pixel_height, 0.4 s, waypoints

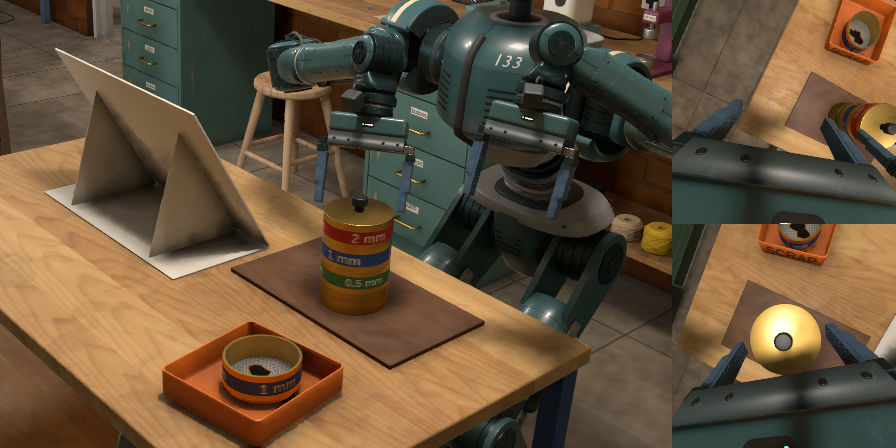R 66 589 1361, -8 91 -40, -98 -1 18, 110. L 261 528 1246, -22 93 -31, -83 -1 55, 110. Base. Camera 762, 2 42 91, 100 -5 0

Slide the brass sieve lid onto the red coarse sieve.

R367156217500501500500 L510197234 B499500500
